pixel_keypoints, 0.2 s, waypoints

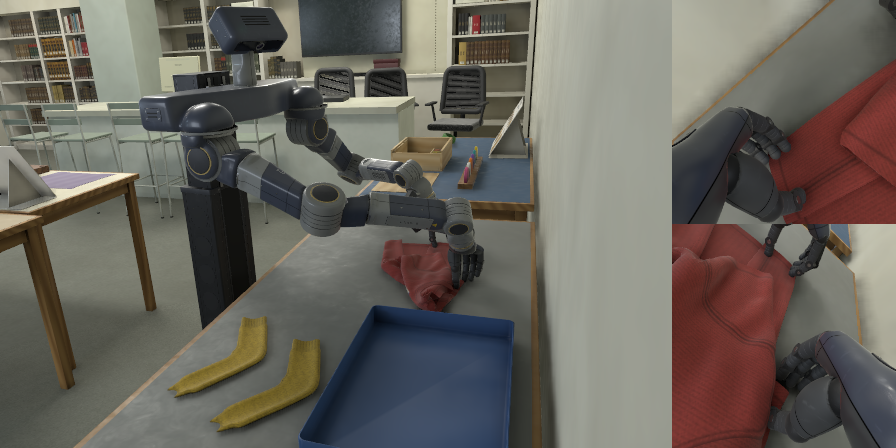R 311 142 1337, 5 94 33, 41 -32 86, 30, tips 15 24 124, 21 69 125, 4 69 125, -12 70 122, -28 72 109. L 325 60 1570, 5 94 32, -94 -6 32, 42, tips 15 -18 125, 21 -76 125, 4 -75 125, -13 -76 122, -28 -78 109. Base. Camera 599, -5 -94 -32

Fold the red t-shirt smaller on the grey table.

R622518501618589503623579498t500500500i500500501m500500500r500500500l500500500 L608473501595528502619532500t500501500i501500500m500499501r500500500l500501500 B500500500
